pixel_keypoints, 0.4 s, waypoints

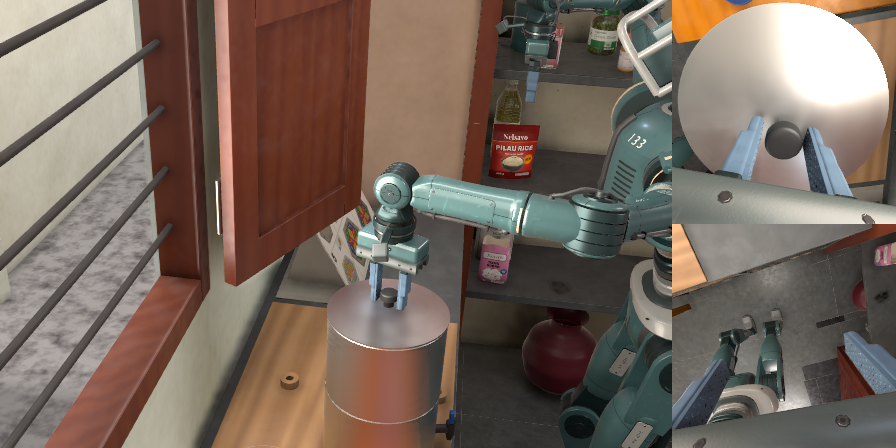R 448 -311 1871, -3 88 47, 22 -45 87, 110. L 90 123 1374, -3 88 47, -85 -27 45, 39. Base. Camera 1092, 3 -88 -47

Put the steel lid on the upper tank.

R700221500 L557504495528583502579610488 B500500500
